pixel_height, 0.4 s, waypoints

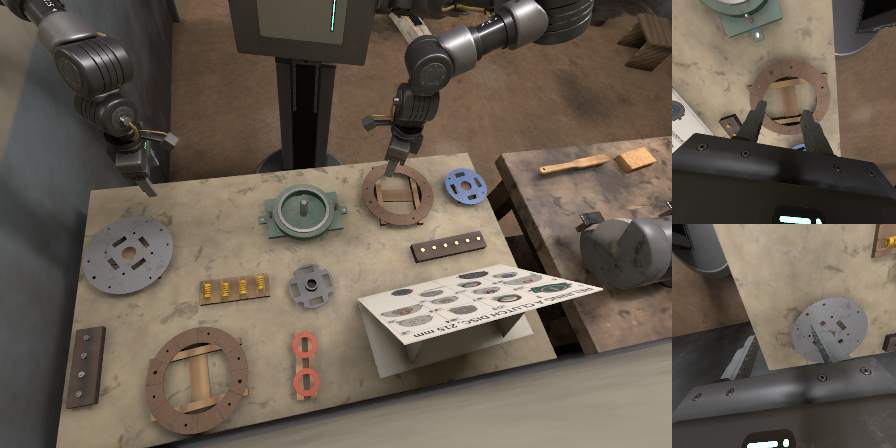R -358 700 458, 0 100 1, 20 1 -98, 74. L 208 706 538, 0 100 1, 31 -1 95, 48. Base. Camera 878, 8 89 45, 100 -9 0

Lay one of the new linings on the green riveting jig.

R135204143499550500500 L407186127499451500500 B500500500
